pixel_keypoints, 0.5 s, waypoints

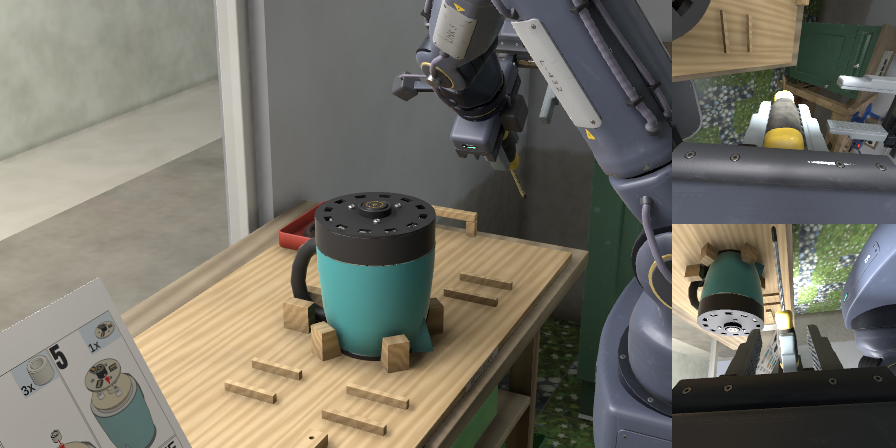R 244 -147 1300, -30 92 -26, 87 15 -47, 50. L 210 -94 1251, 37 42 83, 33 -89 30, 29. Base. Camera 652, -2 -93 -38

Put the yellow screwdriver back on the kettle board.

R692270475643389475695399474 L643312499668376496664397503 B500500500
